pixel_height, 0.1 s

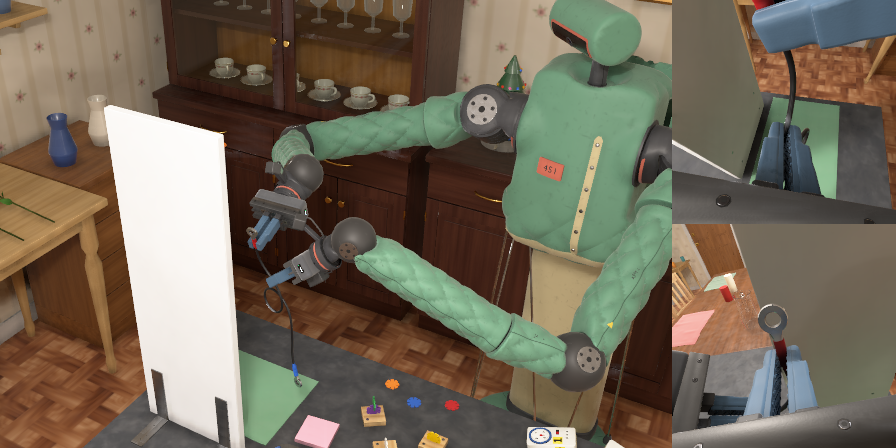R -149 852 1328, -42 30 -86, -90 -2 43, 8. L -116 934 1311, -77 61 21, 43 24 87, 4. Camera 1289, 1 52 85, 100 -1 0

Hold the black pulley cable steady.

R256241437500500500492 L274279355500500500496
